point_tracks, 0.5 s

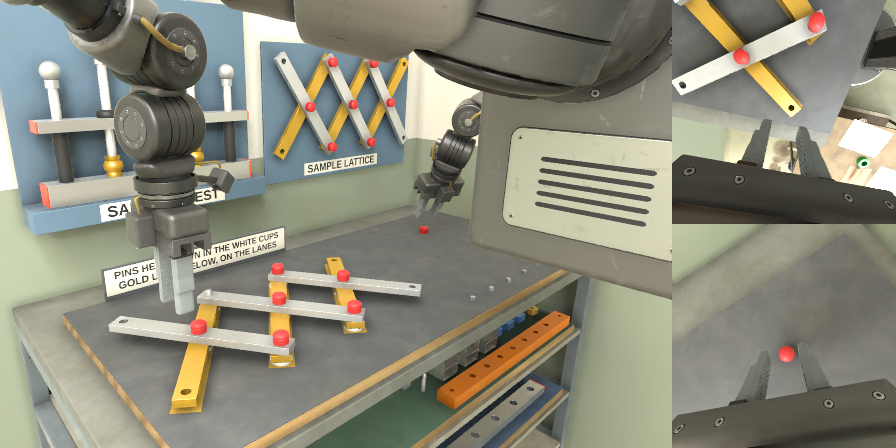R 235 -31 1293, -20 69 70, 92 -10 37, 36. L -196 90 611, -1 95 30, 67 23 -70, 32. Camera 433, 1 -95 -30
0: (441.5, 176.4, 1.209)
1: (416.1, 212.3, 1.282)
2: (434.4, 210.2, 1.303)
10: (166.9, 201.5, 0.575)
11: (185.3, 303.2, 0.593)
12: (166.2, 288.9, 0.629)

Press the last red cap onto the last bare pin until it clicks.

0: (439.8, 192.7, 1.222)
1: (414.7, 227.2, 1.295)
2: (432.8, 224.9, 1.316)
10: (166.8, 201.6, 0.575)
11: (185.2, 303.2, 0.593)
12: (166.1, 288.9, 0.630)
